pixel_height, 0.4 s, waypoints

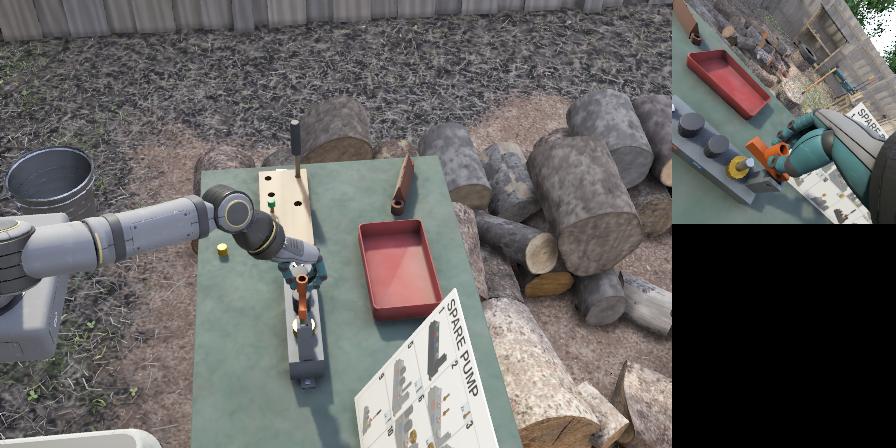R -67 1011 937, -1 100 1, 100 0 9, 11, tips 13 26 105, 21 50 106, 5 50 105. Base. Camera 1194, -1 68 73, 100 1 0

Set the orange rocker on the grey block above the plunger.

R301285179500500500489t501511497i498492497m501496498 B500500500
